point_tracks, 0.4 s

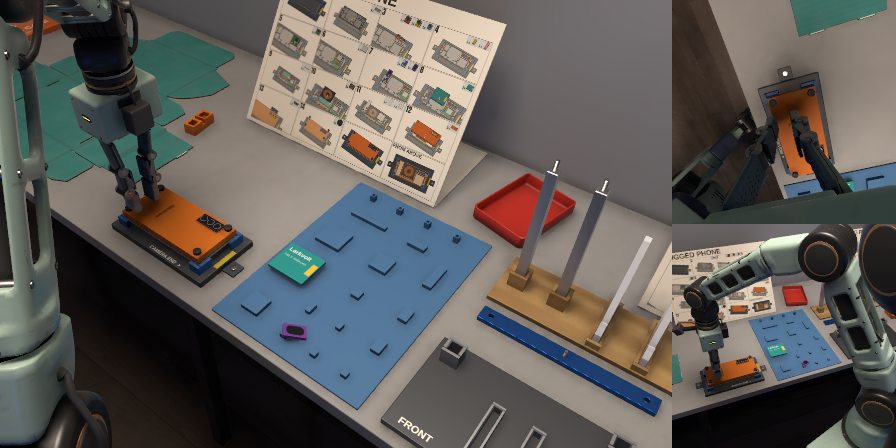R -288 -48 909, -1 73 68, 61 -53 58, 21. Base. Camera 671, 1 -73 -68
0: (121.9, 122.3, 0.828)
1: (128.8, 197.8, 0.897)
2: (151.0, 183.9, 0.921)
base: (0.000, 0.000, 0.000)

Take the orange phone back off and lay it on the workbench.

0: (158.8, 134.1, 0.824)
1: (162.8, 208.9, 0.894)
2: (184.1, 194.7, 0.918)
